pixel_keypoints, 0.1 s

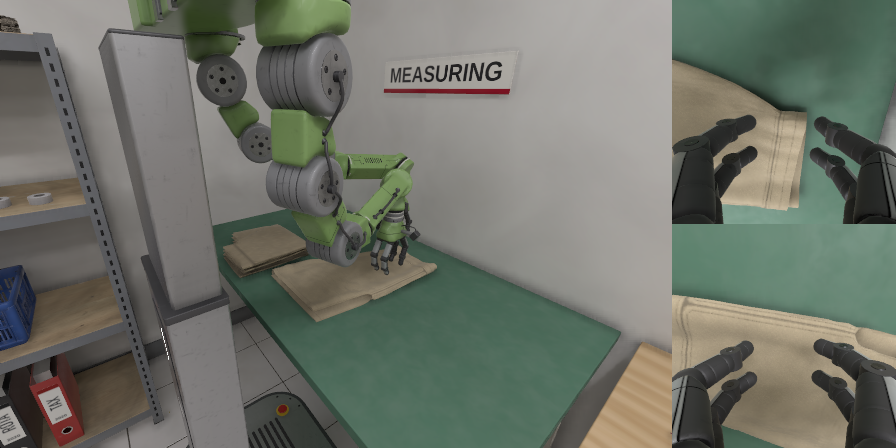R 164 123 985, -1 92 38, -69 27 -67, 60, tips 18 -38 147, 18 38 147, -18 38 147, -18 -38 146. L 213 38 1172, -2 92 39, 80 -22 55, 58, tips 18 38 147, 18 -36 146, -18 -36 147, -18 37 147. Base. Camera 566, 1 -92 -39

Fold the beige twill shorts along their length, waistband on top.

R564501518569546519552561516t500501500i500500500m500501500r500500500 L560469500565510502549519497t500500500i500498500m500498500r500502500 B500500500
